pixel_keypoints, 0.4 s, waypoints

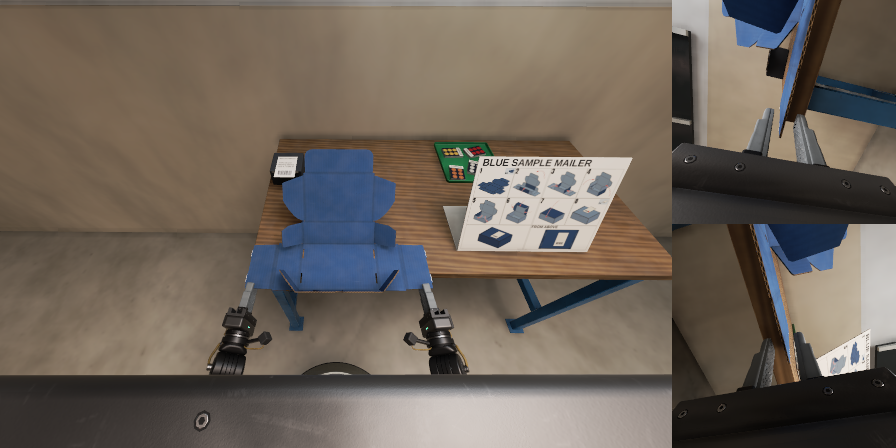R 263 196 734, -7 -81 58, 0 -59 -81, 26. L -251 193 735, 10 -81 58, 0 58 81, 26. Base. Head 0 54. Camera 711, 0 -59 -81

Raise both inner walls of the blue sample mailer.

R597647520583590518587582519 L405646520419589518415580519 B500500500 E499500
